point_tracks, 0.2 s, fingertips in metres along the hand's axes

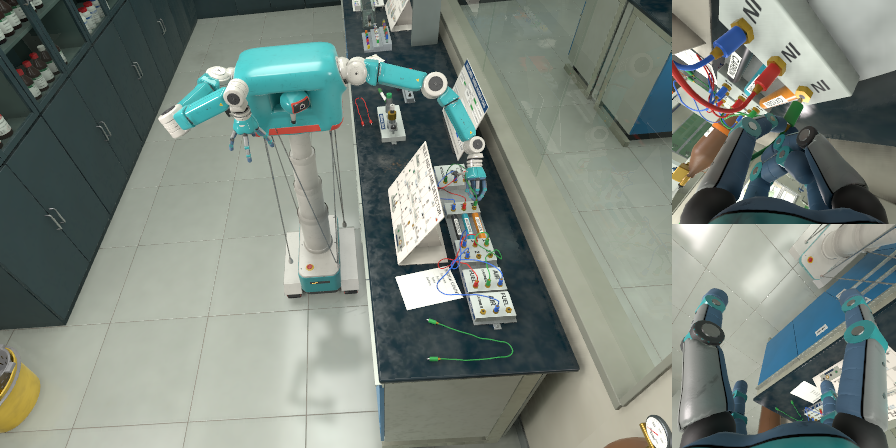R -301 -277 1545, 8 66 74, 100 -8 -4, 126, tips 0 -73 123, 72 0 123, 0 72 123, -72 0 123. L 570 -105 1767, 5 100 4, 4 -5 100, 0, tips 0 -17 96, 6 0 122, 0 16 68, -10 0 123. Base. Camera 2226, -8 -66 -74
0: (242.4, 116.7, 1.456)
1: (230.4, 146.9, 1.548)
2: (270.8, 143.4, 1.542)
3 thumb: (0.000, -0.073, 0.123)
4 index: (0.072, 0.000, 0.123)
5 middle: (0.000, 0.072, 0.123)
6 ring: (-0.072, 0.000, 0.123)
10: (473.7, 167.7, 1.761)
11: (474.2, 197.3, 1.777)
12: (475.5, 197.2, 1.757)
13 thumb: (0.000, -0.017, 0.096)
14 index: (0.006, 0.000, 0.122)
15 middle: (0.000, 0.016, 0.068)
16 ring: (-0.010, 0.000, 0.123)
base: (0.000, 0.000, 0.000)

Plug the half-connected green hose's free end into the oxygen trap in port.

0: (242.4, 116.6, 1.456)
1: (230.4, 146.9, 1.548)
2: (270.8, 143.3, 1.542)
10: (473.5, 168.3, 1.764)
11: (474.0, 197.8, 1.779)
12: (475.3, 197.7, 1.759)
13 thumb: (0.000, -0.023, 0.085)
14 index: (-0.006, 0.000, 0.114)
15 middle: (0.000, 0.018, 0.079)
16 ring: (0.001, 0.000, 0.118)
